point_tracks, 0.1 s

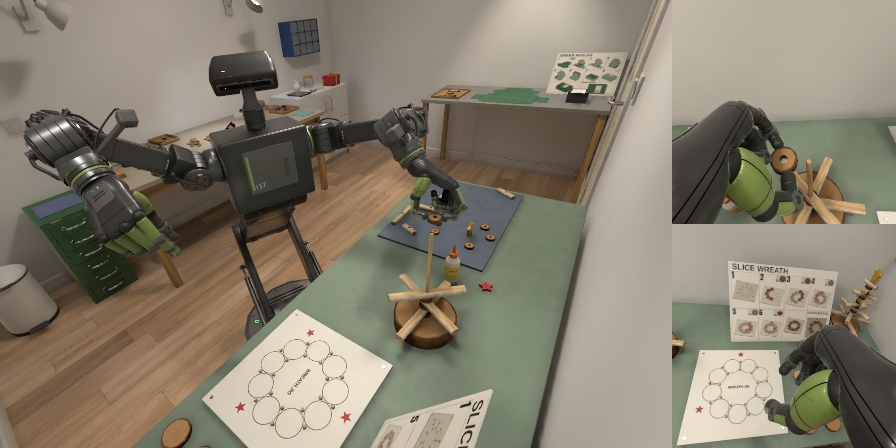R -276 31 535, 46 62 64, 47 44 -77, 18, tips 15 23 124, 15 70 125, 6 43 75, -10 40 66, -21 39 60. L 208 -2 664, -5 99 13, -95 -8 29, 15, tips 17 -24 106, 17 -66 107, 6 -43 71, -10 -41 63, -21 -39 57. Base. Camera 671, -9 -83 -55
0: (105.7, 193.0, 0.459)
1: (170.7, 235.8, 0.550)
2: (172.3, 246.8, 0.521)
3: (0.015, 0.023, 0.124)
4: (0.015, 0.070, 0.125)
5: (0.006, 0.043, 0.075)
6: (-0.010, 0.040, 0.066)
7: (-0.021, 0.039, 0.060)
10: (439.6, 163.6, 0.649)
11: (425.7, 221.1, 0.669)
12: (443.3, 222.5, 0.659)
13: (0.017, -0.024, 0.106)
14: (0.017, -0.066, 0.107)
15: (0.006, -0.043, 0.071)
16: (-0.010, -0.041, 0.063)
17: (-0.021, -0.039, 0.057)
base: (0.000, 0.000, 0.000)

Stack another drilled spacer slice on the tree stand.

0: (105.8, 192.9, 0.459)
1: (170.7, 235.8, 0.550)
2: (172.3, 246.7, 0.521)
3: (0.015, 0.024, 0.124)
10: (438.7, 166.4, 0.643)
11: (425.0, 224.4, 0.663)
12: (442.1, 225.8, 0.653)
13: (0.017, -0.025, 0.106)
14: (0.017, -0.064, 0.107)
